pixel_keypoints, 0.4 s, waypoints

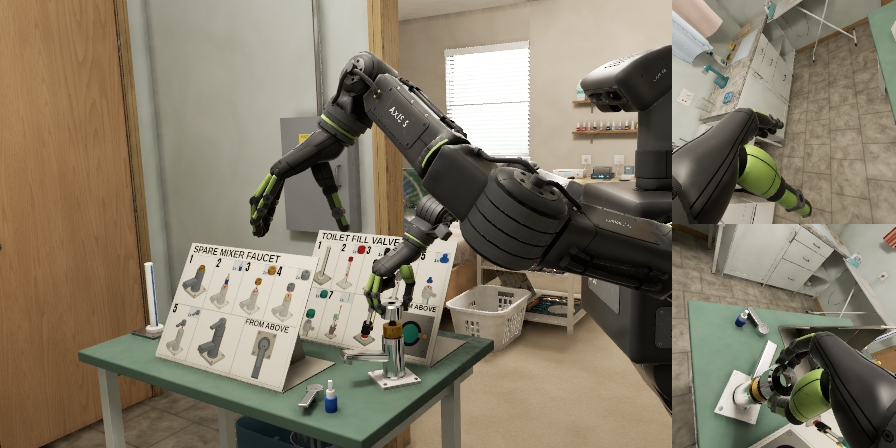R 122 177 1372, 4 99 16, -98 7 -19, 40, tips 15 21 124, 26 75 125, 7 76 125, -10 40 60, -21 41 54. L -48 2 917, 5 99 16, 99 -3 -11, 96, tips 15 12 123, 21 -106 124, 4 -106 125, -13 -107 122, -28 -104 102. Base. Camera 572, -5 -99 -16

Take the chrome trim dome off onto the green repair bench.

R548526476561610467540608487t506547478i495473492m498474490r500501498l500501497 L461375500506498500427502500 B500500500
